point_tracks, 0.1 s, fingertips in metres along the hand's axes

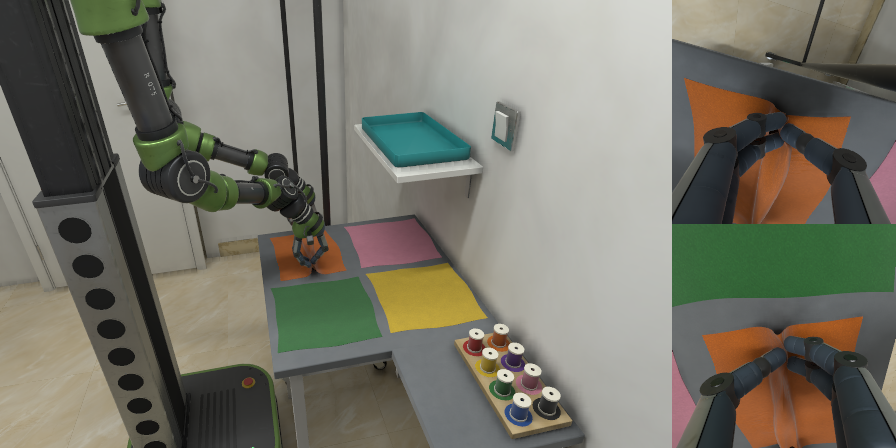R -72 106 1299, 3 87 50, -98 13 -16, 0, tips 0 -6 142, 12 8 144, -12 9 145. L -107 14 1483, 3 87 49, 93 -20 31, 0, tips 0 5 142, 12 -6 144, -12 -6 145. Base. Camera 777, -3 -87 -50
0: (307.4, 223.5, 1.240)
1: (313.3, 259.0, 1.301)
2: (306.5, 260.0, 1.298)
3 thumb: (0.000, -0.006, 0.142)
4 index: (0.012, 0.008, 0.144)
5 middle: (-0.012, 0.009, 0.145)
10: (300.2, 194.6, 1.423)
11: (305.4, 226.7, 1.486)
12: (299.7, 228.0, 1.479)
13 thumb: (0.000, 0.005, 0.142)
14 index: (0.012, -0.006, 0.144)
15 middle: (-0.012, -0.006, 0.145)
base: (0.000, 0.000, 0.000)

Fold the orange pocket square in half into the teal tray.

0: (307.2, 225.1, 1.242)
1: (313.2, 260.5, 1.304)
2: (306.4, 261.5, 1.300)
3 thumb: (0.000, 0.007, 0.135)
4 index: (0.012, -0.002, 0.140)
5 middle: (-0.012, -0.002, 0.140)
10: (300.9, 198.1, 1.429)
11: (306.3, 229.9, 1.492)
12: (300.5, 231.2, 1.486)
13 thumb: (0.000, -0.007, 0.136)
14 index: (0.012, 0.004, 0.139)
15 middle: (-0.012, 0.005, 0.139)
